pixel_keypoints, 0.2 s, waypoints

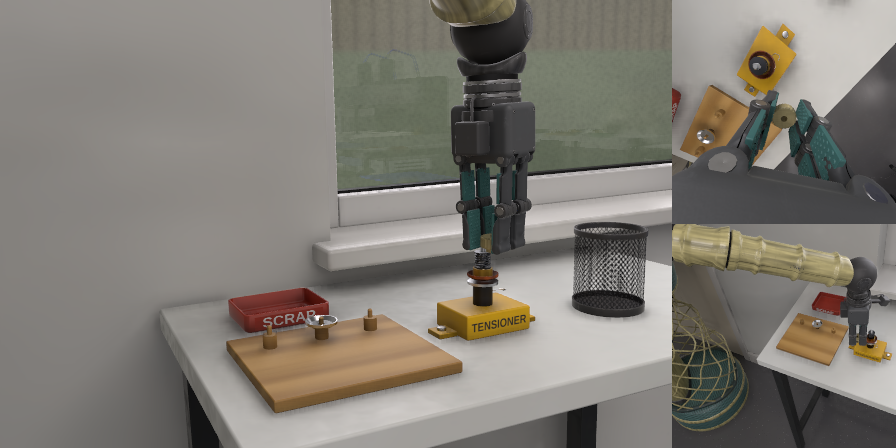R 182 10 774, 5 98 18, 67 10 -73, 26. Base. Camera 1222, -4 -98 -18

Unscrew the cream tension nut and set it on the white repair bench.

R662498473648649471679661473 B500500500
